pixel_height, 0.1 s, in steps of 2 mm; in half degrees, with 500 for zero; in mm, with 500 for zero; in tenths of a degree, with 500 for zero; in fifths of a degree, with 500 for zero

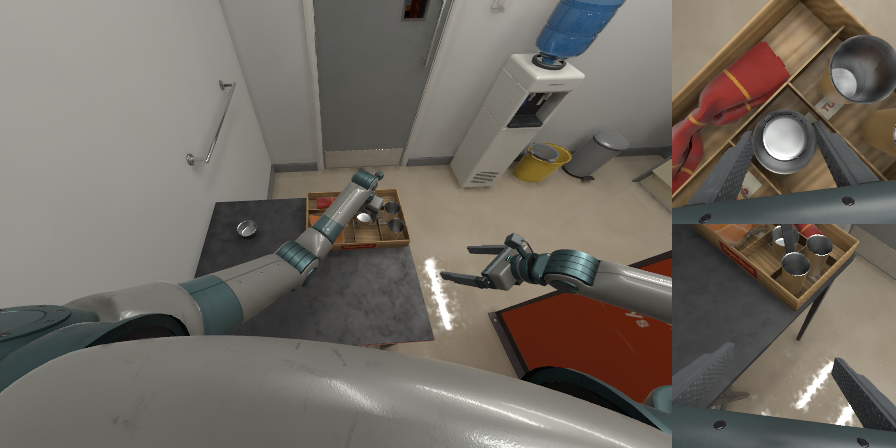R 378 644 271, -34 84 43, 79 0 62, 126. L 124 779 547, 14 97 21, 84 0 -54, 75. Base. Head 7 57. Camera 1626, 0 84 54, 100 0 0

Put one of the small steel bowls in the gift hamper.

R458261491 L365213423500500500493 B500500500
